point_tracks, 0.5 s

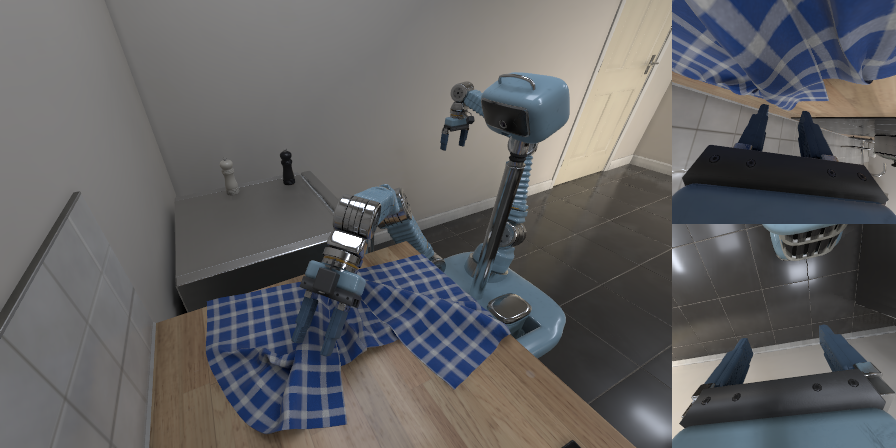R 521 -351 1358, 4 84 55, -91 25 -33, 94. L -37 191 496, -34 92 -22, 89 23 -40, 43. Camera 1405, -4 -83 -55
0: (456.7, 116.7, 1.292)
1: (461.7, 142.1, 1.377)
2: (441.6, 146.5, 1.340)
10: (337.0, 270.3, 0.523)
11: (329.5, 347.8, 0.483)
12: (296.2, 333.0, 0.508)

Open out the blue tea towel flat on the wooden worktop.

0: (456.7, 116.7, 1.292)
1: (461.7, 142.1, 1.377)
2: (441.6, 146.5, 1.339)
10: (353.6, 284.5, 0.497)
11: (353.2, 368.3, 0.453)
12: (314.8, 354.9, 0.474)
